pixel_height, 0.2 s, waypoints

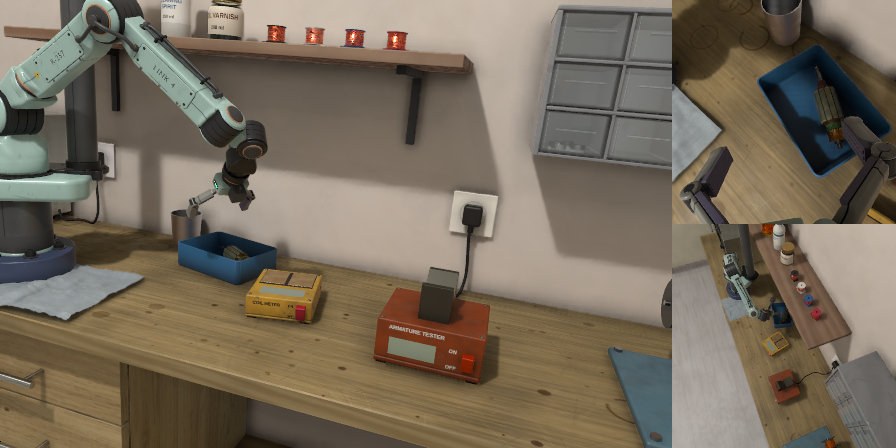R -200 241 931, -37 74 56, 79 -6 60, 92. Camera 378, 2 26 97, 100 -8 0

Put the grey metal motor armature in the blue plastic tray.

done
